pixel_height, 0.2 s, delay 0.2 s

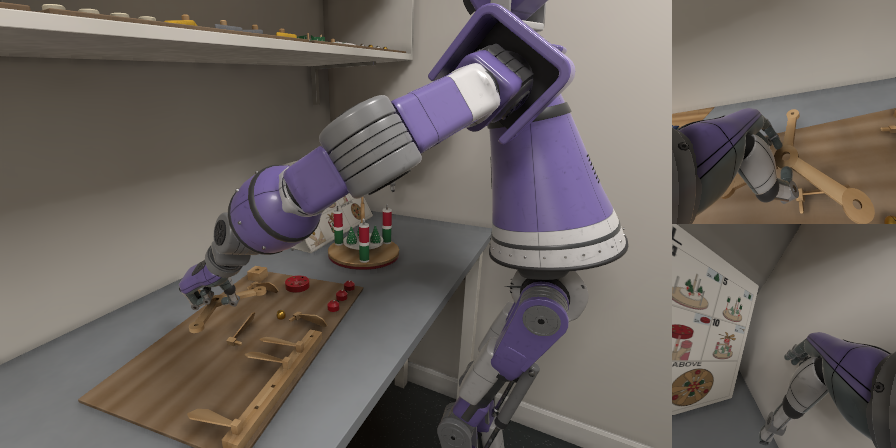R 184 329 1429, -5 91 42, -12 -42 90, 96, tips 15 -12 123, 21 106 124, 4 106 125, -13 107 122. L -259 402 686, 4 96 29, 99 0 -15, 18, tips 17 -24 107, 17 -68 108, 6 -45 63, -10 -42 57. Base. Camera 501, -1 33 94, 100 4 0

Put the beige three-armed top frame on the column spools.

Rt500500500i500500500r500500500 L243274132500534500485t500495497i501507497m500500499r499499499 B500500500
